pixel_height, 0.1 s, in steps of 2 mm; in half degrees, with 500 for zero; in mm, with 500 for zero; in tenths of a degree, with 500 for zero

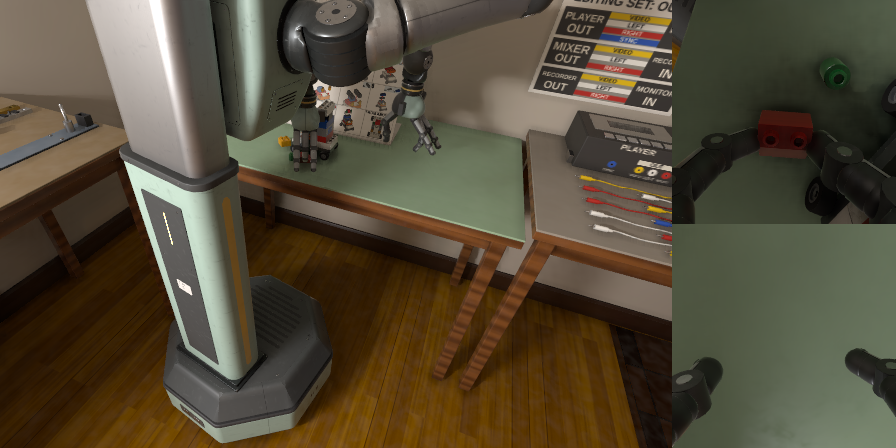R 226 483 1001, 0 100 0, 85 0 -53, 76, tips 0 -48 145, 23 103 129, 0 46 146, -23 103 129. L -56 522 966, 1 100 -2, -6 2 100, 25, tips 0 22 144, 23 -96 135, 0 -20 146, -23 -96 135. Base. Camera 1299, 4 63 78, 100 -7 0

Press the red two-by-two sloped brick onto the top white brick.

R400141408500500500501t500500500i500500500m500501500r500500500 L304137413500509500486t500475489i500507505m500537481r500507505 B500500500
